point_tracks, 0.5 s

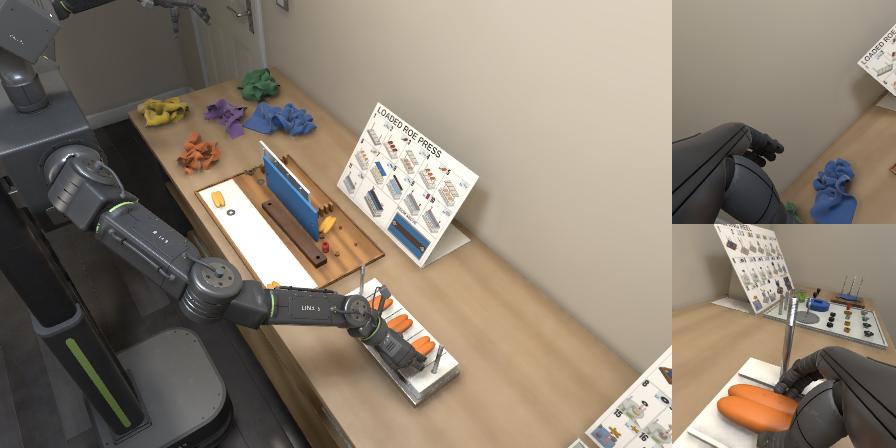R 173 288 1122, 45 35 82, 60 57 -57, 35, tips 13 14 104, 20 61 105, 5 62 105, -8 35 49, -18 34 44. L -413 -563 1436, 17 62 76, -87 47 -19, 81, tips 13 10 103, 18 -89 104, 3 -90 105, -11 -90 102, -24 -88 86. Base. Camera 1082, 0 -70 -71
0: (393.3, 343.3, 1.023)
1: (403.9, 342.8, 1.138)
2: (420.7, 360.3, 1.106)
3: (0.013, 0.014, 0.104)
4: (0.020, 0.061, 0.105)
5: (0.005, 0.062, 0.105)
6: (-0.008, 0.035, 0.049)
7: (-0.018, 0.034, 0.044)
10: (173.5, -14.3, 1.345)
11: (174.8, 33.9, 1.427)
12: (207.0, 20.1, 1.446)
13: (0.013, 0.010, 0.103)
14: (0.018, -0.089, 0.104)
15: (0.003, -0.090, 0.105)
16: (-0.011, -0.090, 0.102)
17: (-0.024, -0.088, 0.086)
base: (0.000, 0.000, 0.000)

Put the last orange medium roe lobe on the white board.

0: (391.4, 345.9, 1.027)
1: (405.8, 345.8, 1.136)
2: (418.1, 358.6, 1.114)
3: (0.014, 0.021, 0.103)
4: (0.020, 0.058, 0.104)
5: (0.005, 0.059, 0.104)
10: (173.5, -14.3, 1.345)
11: (174.7, 33.9, 1.427)
12: (207.0, 20.1, 1.446)
